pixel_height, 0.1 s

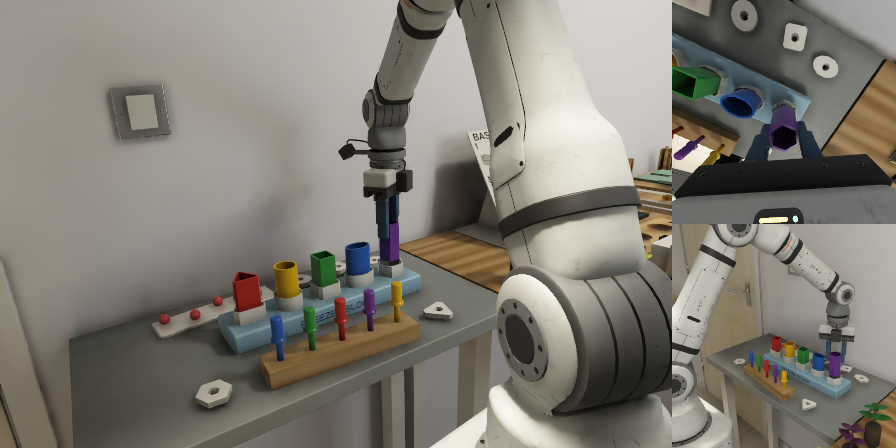R 84 280 825, 0 100 0, 49 0 87, 36. Base. Camera 409, -2 31 95, 100 6 0

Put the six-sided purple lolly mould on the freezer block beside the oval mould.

R388232117500500500494
